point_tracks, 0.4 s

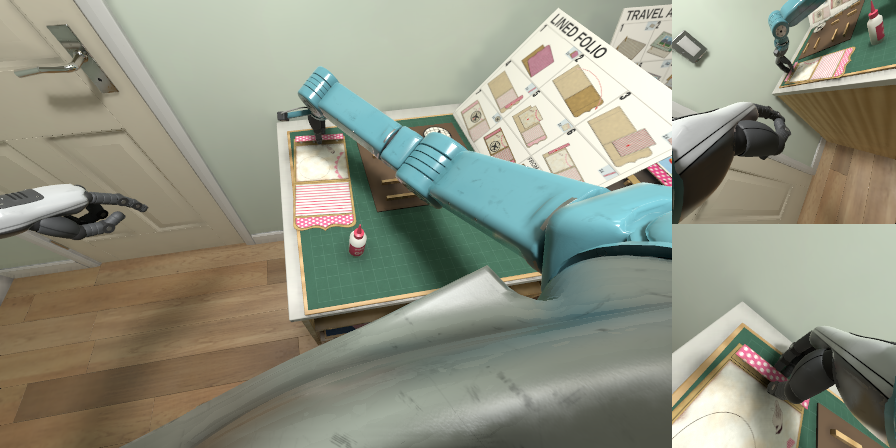R -48 -255 727, 2 50 87, -5 -86 50, 18, tips 15 28 125, 21 60 125, 4 61 125. L -380 17 423, 2 47 88, -43 80 -42, 0, tips 32 -78 94, 29 -110 121, 5 -40 64. Base. Camera 532, 0 -50 -86
0: (314.4, 94.8, 0.623)
1: (318.2, 138.7, 0.718)
2: (318.1, 129.6, 0.737)
3: (0.015, 0.028, 0.125)
4: (0.021, 0.060, 0.125)
5: (0.004, 0.061, 0.125)
10: (28.3, 191.5, 0.317)
11: (101.6, 238.1, 0.418)
12: (111.3, 228.3, 0.427)
13: (0.032, -0.078, 0.094)
14: (0.029, -0.110, 0.121)
15: (0.005, -0.040, 0.064)
base: (0.000, 0.000, 0.000)

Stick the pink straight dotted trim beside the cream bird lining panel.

0: (314.4, 95.3, 0.625)
1: (318.2, 139.6, 0.718)
2: (318.0, 129.4, 0.739)
3: (0.015, 0.026, 0.125)
4: (0.021, 0.063, 0.126)
5: (0.004, 0.065, 0.125)
10: (28.2, 191.5, 0.317)
11: (101.5, 238.1, 0.418)
12: (111.2, 228.3, 0.427)
